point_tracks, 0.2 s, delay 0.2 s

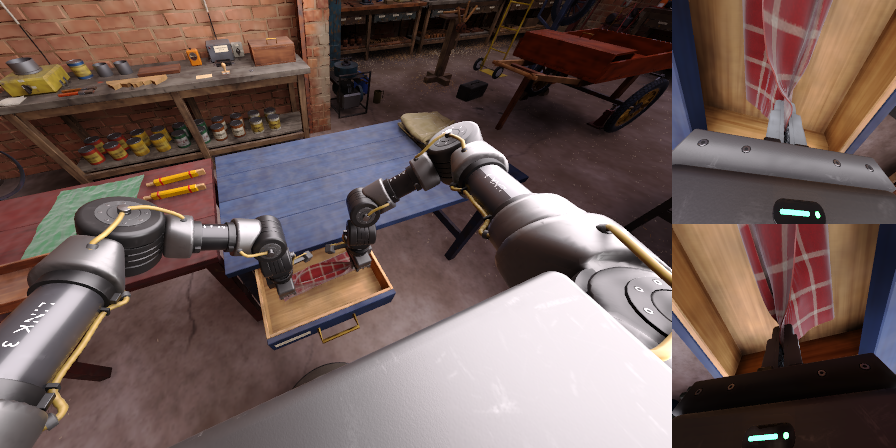R 62 140 779, -2 57 82, -37 -77 52, 3. L -156 207 726, -3 57 82, 37 77 -52, 3. Base. Camera 1456, 0 -63 -78
0: (356.3, 246.6, 0.680)
1: (354.1, 266.1, 0.773)
2: (351.3, 260.3, 0.785)
10: (280.5, 272.6, 0.627)
11: (287.7, 290.4, 0.720)
12: (285.8, 283.8, 0.732)
base: (0.000, 0.000, 0.000)

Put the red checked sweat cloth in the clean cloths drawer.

0: (359.6, 258.4, 0.685)
1: (356.9, 276.2, 0.778)
2: (353.9, 269.7, 0.791)
10: (284.7, 285.8, 0.632)
11: (291.1, 300.8, 0.726)
12: (289.2, 294.2, 0.738)
